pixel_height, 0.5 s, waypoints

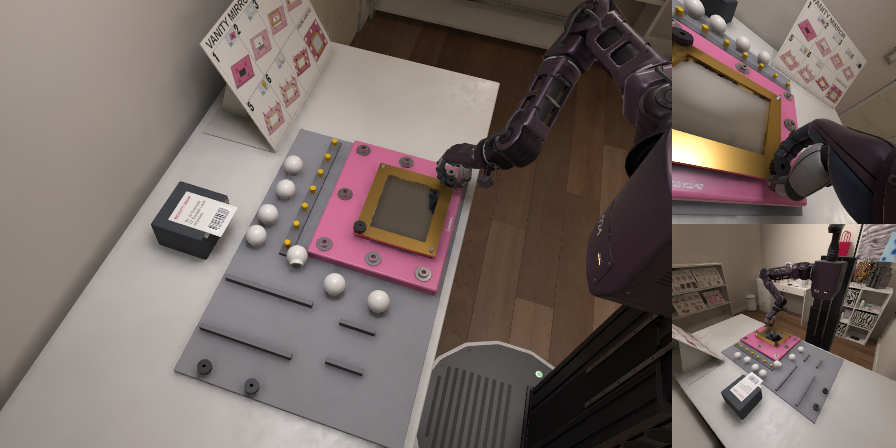R 284 879 736, -1 100 0, -73 -1 68, 19, tips 12 23 104, 20 54 105, 5 55 105, -8 36 47, -19 35 43. Base. Camera 943, 3 82 57, 100 -4 0

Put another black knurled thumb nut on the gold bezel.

R450180064500498499506t500497500i500504501m500504501r500499500l500500500 B500500500
